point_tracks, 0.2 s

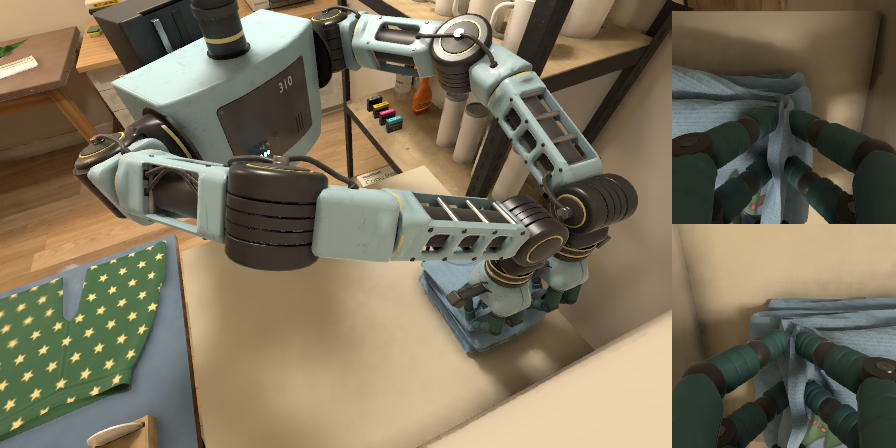R 259 163 547, 11 70 70, -35 -63 69, 0, tips 20 -3 131, 19 13 131, -19 18 129, -19 0 129. L 356 129 564, 11 70 70, 35 63 -69, 2, tips 18 8 130, 19 -10 131, -19 -12 132, -19 5 131. Base. Camera 643, -7 -62 -78
0: (502.7, 276.5, 0.463)
1: (488.7, 322.0, 0.540)
2: (480.7, 312.2, 0.554)
3: (0.020, -0.003, 0.131)
4: (0.019, 0.013, 0.131)
5: (-0.019, 0.018, 0.129)
6: (-0.019, 0.000, 0.129)
10: (560.3, 252.3, 0.480)
11: (539.0, 299.9, 0.557)
12: (529.4, 290.3, 0.572)
13: (0.018, 0.008, 0.130)
14: (0.019, -0.010, 0.131)
15: (-0.019, -0.012, 0.132)
16: (-0.019, 0.005, 0.131)
base: (0.000, 0.000, 0.000)

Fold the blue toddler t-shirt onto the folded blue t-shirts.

0: (504.7, 284.9, 0.464)
1: (492.9, 331.6, 0.537)
2: (484.8, 321.9, 0.551)
3: (0.018, 0.025, 0.111)
4: (0.019, -0.029, 0.100)
5: (-0.019, -0.019, 0.106)
6: (-0.019, 0.034, 0.098)
10: (562.0, 260.5, 0.481)
11: (543.1, 308.8, 0.555)
12: (534.0, 300.0, 0.569)
13: (0.019, -0.019, 0.112)
14: (0.019, 0.031, 0.099)
15: (-0.019, 0.031, 0.099)
16: (-0.019, -0.034, 0.097)
